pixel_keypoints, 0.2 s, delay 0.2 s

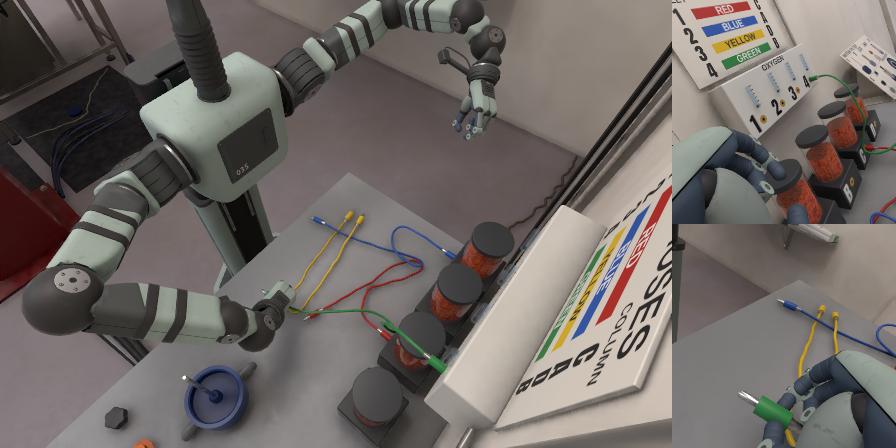R -146 171 877, -30 30 91, 62 -66 42, 3, tips 14 27 90, 15 48 92, 5 38 53, -8 36 47. L 266 -186 808, -34 79 50, -19 -58 79, 14, tips 14 -21 90, 14 -58 92, 6 -36 63, -8 -34 55. Base. Camera 861, -3 -55 -83

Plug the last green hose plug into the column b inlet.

R452598485450601501457597493t501508496i502491495m500499501r500500500 L654286500t500500500i500500499m500500499r500500500 B500500500
